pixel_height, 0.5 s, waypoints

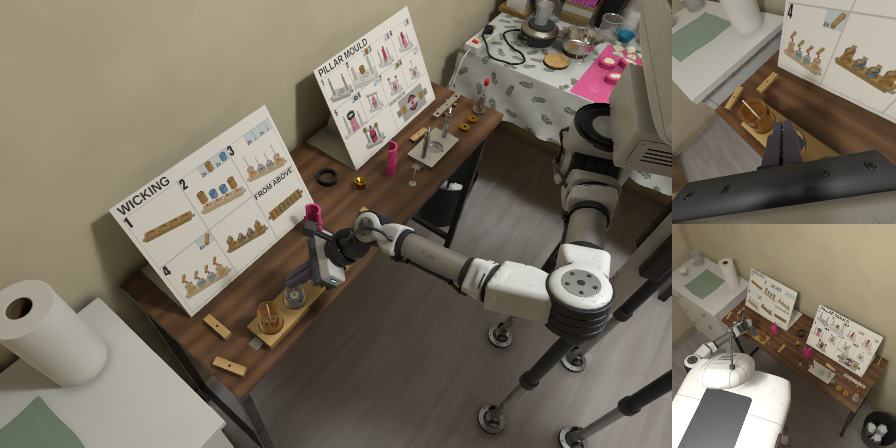R -92 860 510, -74 66 -12, -16 1 99, 1. Base. Camera 961, 0 79 61, 100 0 0

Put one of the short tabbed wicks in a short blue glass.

R293286075500500500499 B500500500
